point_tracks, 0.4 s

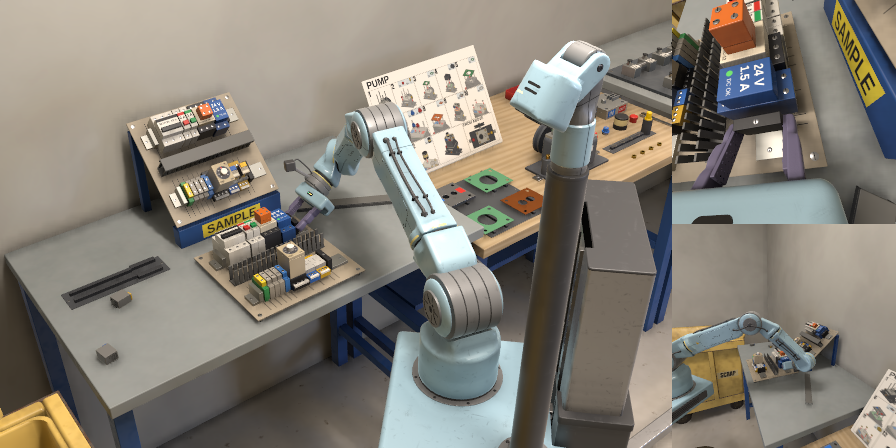R -112 -19 1920, -67 74 -11, -59 -43 68, 47. Base. Camera 1089, -3 -83 -55
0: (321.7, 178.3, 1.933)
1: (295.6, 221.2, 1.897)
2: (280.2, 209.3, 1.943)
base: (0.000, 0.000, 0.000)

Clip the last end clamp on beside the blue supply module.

0: (319.0, 181.6, 1.933)
1: (291.6, 223.4, 1.898)
2: (278.5, 213.4, 1.938)
